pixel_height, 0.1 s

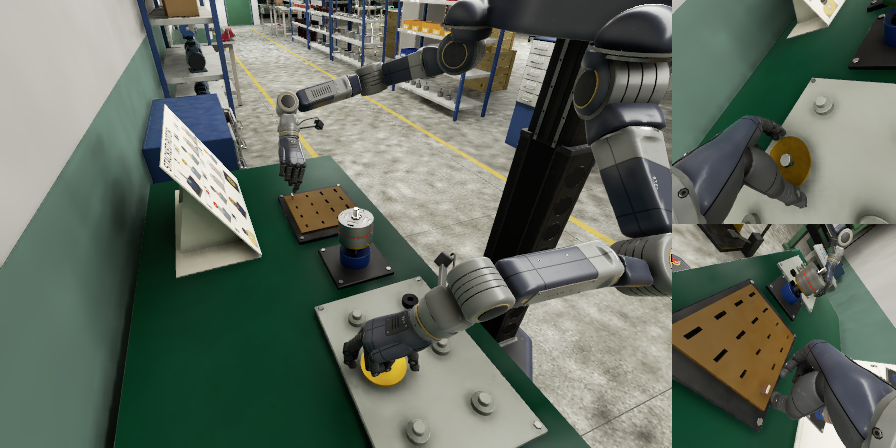R -137 505 925, -22 97 -9, 39 0 -92, 14, tips 15 26 124, 15 67 125, 7 43 74, -10 40 66, -22 40 59. L 78 543 353, 1 100 0, 99 -1 -14, 92, tips 15 6 125, 24 -100 126, 6 -100 125, -10 -40 66, -21 -39 60. Base. Camera 564, -1 58 82, 100 1 0

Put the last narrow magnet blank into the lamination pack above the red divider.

R291188045500504500500t500499500i500500500m500500500r500500500l501500499 L383360021500500500500t500500500i500500500m500500500r500500500l499500500 B500500500
